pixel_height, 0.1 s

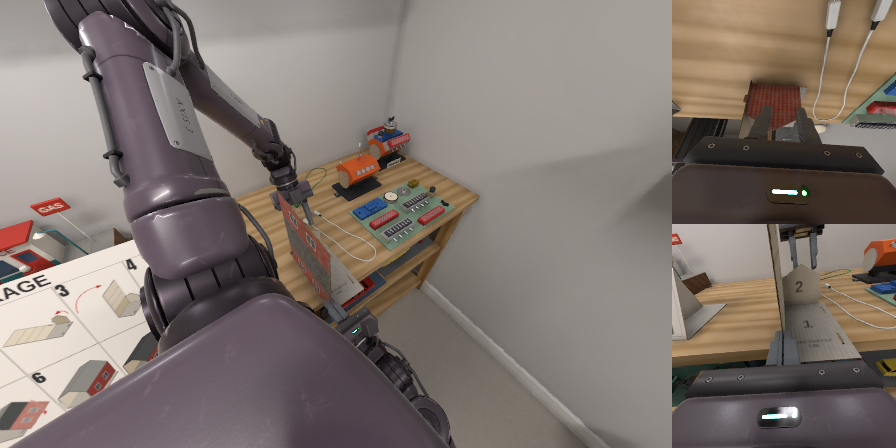R -18 547 241, -57 20 80, 81 1 58, 1. L -98 492 463, 30 88 -38, 81 -3 58, 36. Base. Head 53 47. Camera 590, 0 73 69, 100 0 0

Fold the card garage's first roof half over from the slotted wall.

R328303041500500500501 L288222117502501494500 B500500500 E499500
